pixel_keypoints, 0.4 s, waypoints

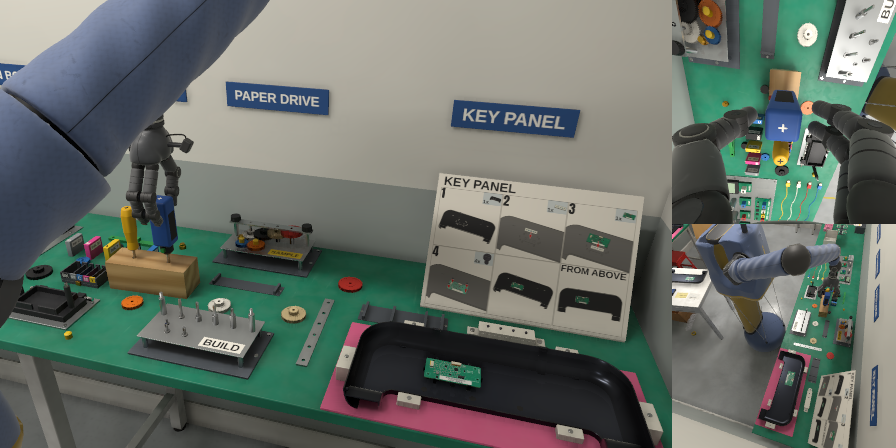R -375 -37 1099, -2 89 45, -18 44 -88, 71, tips 0 -47 177, 15 46 178, -15 45 178. Base. Camera 680, 2 -89 -45

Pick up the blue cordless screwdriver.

R321432524336497516320519530t500508500i500492500m500492500
